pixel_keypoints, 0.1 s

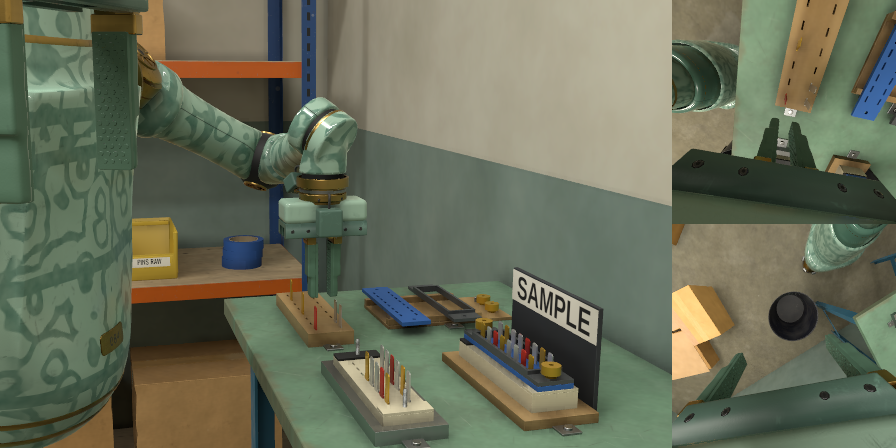R -130 -32 420, -1 98 18, 14 -18 97, 110. L -18 86 1164, 0 98 18, 96 -4 26, 15. Base. Camera 384, 1 -98 -18

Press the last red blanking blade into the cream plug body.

R222088500167428499285385499 L480473520492599520467602520 B500500500
